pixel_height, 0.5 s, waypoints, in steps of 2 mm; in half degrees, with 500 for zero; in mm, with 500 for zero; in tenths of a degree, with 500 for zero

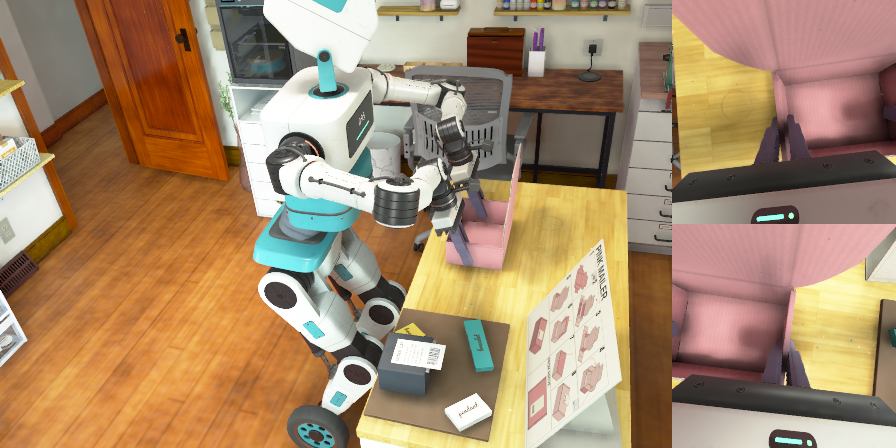R 222 1037 1287, 32 94 -12, -34 -1 -94, 8. L 294 1029 1477, 32 94 -13, -32 -2 -95, 14. Base. Camera 1846, -6 57 82, 99 11 0

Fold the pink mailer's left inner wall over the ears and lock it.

R467256406501500500493 L481211408489503478486 B500500500
